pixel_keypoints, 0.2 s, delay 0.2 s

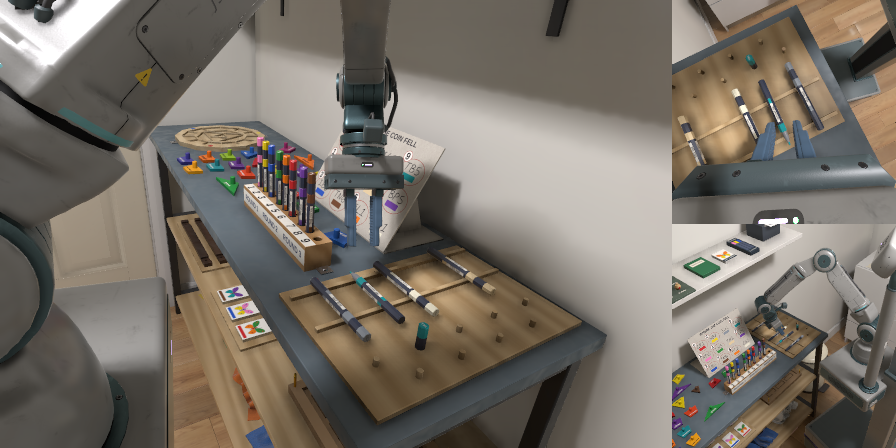R 40 21 636, 0 100 3, -99 0 -17, 24. Base. Camera 391, 7 -90 -43

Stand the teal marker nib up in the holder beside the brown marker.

R524435502549551500523559484 B500500500
